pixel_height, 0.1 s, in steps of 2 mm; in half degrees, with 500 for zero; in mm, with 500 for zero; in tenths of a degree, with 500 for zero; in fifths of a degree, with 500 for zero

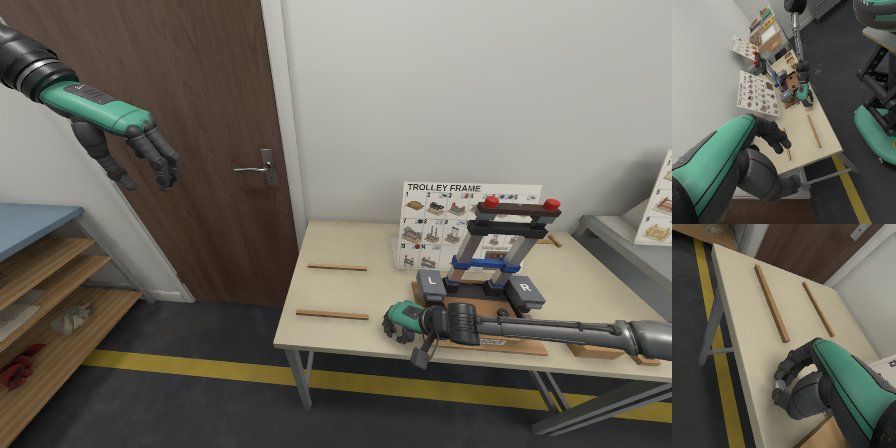R 156 601 284, 0 100 0, -64 0 77, 9, tips 15 35 123, 23 60 125, 6 59 125, -10 41 58, -21 40 52. L -300 165 320, 0 100 0, -100 0 -8, 38, tips 15 -20 125, 24 -73 125, 7 -74 126, -10 -40 66, -21 -39 60. Base. Head 5 35. Camera 1376, 0 62 79, 100 1 0

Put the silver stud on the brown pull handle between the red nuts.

R395334388500500500491t502521492i498488496m499489495r500500499l500501499 Lt500501500r500500499l500500500 B500500500
